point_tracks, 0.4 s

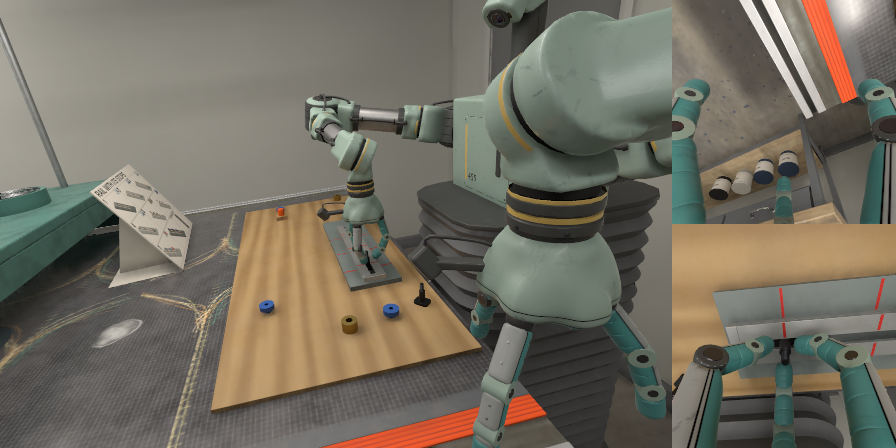R 73 72 836, 11 93 36, 42 -38 83, 24, tips 0 -20 147, 17 10 147, -17 10 146. L 172 140 308, 12 93 36, -19 -34 92, 142, tips 0 82 147, 71 -41 147, -71 -41 147. Base. Camera 436, -12 -93 -36
0: (361.4, 205.4, 0.793)
1: (362.5, 257.5, 0.818)
2: (368.9, 249.2, 0.855)
3: (0.000, -0.020, 0.147)
4: (0.017, 0.010, 0.147)
5: (-0.017, 0.010, 0.146)
10: (545.4, 260.9, 0.265)
11: (479.3, 326.6, 0.383)
12: (617.9, 475.2, 0.234)
13: (0.000, 0.082, 0.147)
14: (0.071, -0.041, 0.147)
15: (-0.071, -0.041, 0.147)
base: (0.000, 0.000, 0.000)

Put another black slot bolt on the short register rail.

0: (373.1, 189.3, 0.740)
1: (374.0, 245.5, 0.765)
2: (380.3, 237.2, 0.801)
3: (0.000, -0.020, 0.146)
10: (545.5, 260.3, 0.265)
11: (479.4, 326.2, 0.383)
12: (618.0, 474.4, 0.234)
